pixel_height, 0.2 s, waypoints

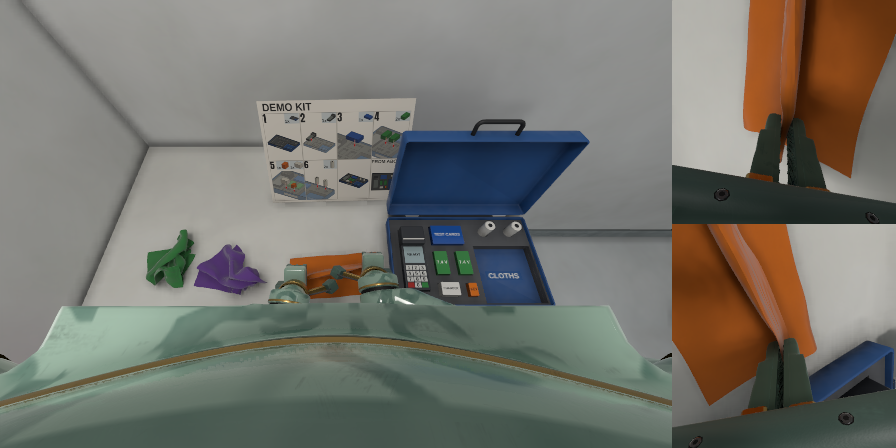R 87 695 222, 1 86 52, 0 -52 86, 2. L -94 697 192, -1 86 52, 0 52 -86, 8. Base. Head 0 63. Camera 734, 0 89 45, 100 0 0

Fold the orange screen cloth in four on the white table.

R367268036503500500498 L300279034503500500497 B500500500
